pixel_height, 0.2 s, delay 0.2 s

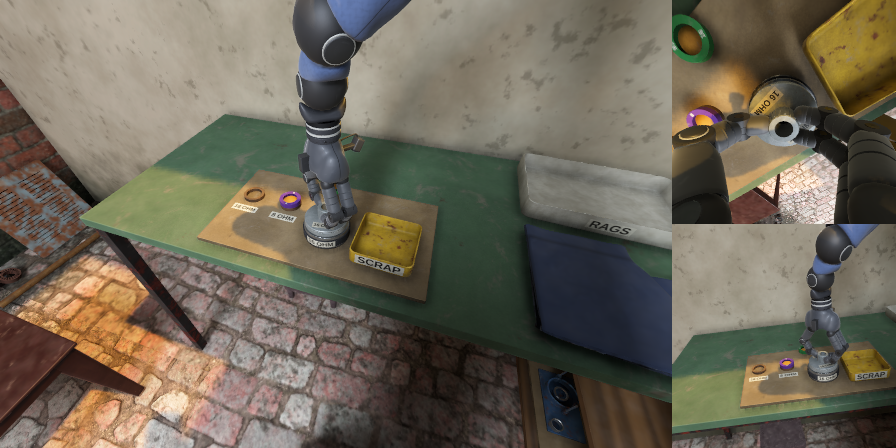R -21 420 456, 0 100 -2, 50 -2 -87, 24, tips 0 -26 158, 15 20 160, -15 21 161. Camera 493, 0 71 71, 100 0 0

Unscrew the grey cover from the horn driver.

R325212072501405502485t500519490i500483491m500483491
